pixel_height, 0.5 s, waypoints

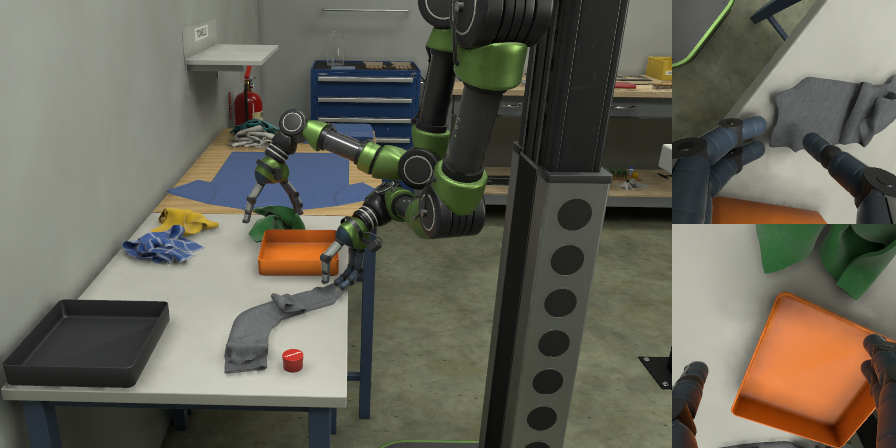R -160 574 1523, 0 100 -1, 87 0 50, 126, tips 0 -75 145, 12 74 147, -12 74 146. L 2 654 1298, -38 88 -28, -71 -48 -52, 31, tips 0 25 145, 12 -23 146, -12 -23 146. Base. Camera 686, 0 37 93, 100 -1 0

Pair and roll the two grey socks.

R272212113500500500500t500500500i500500500m500500500 L320274057508500489491t500493499i500505499m500506499 B500500500
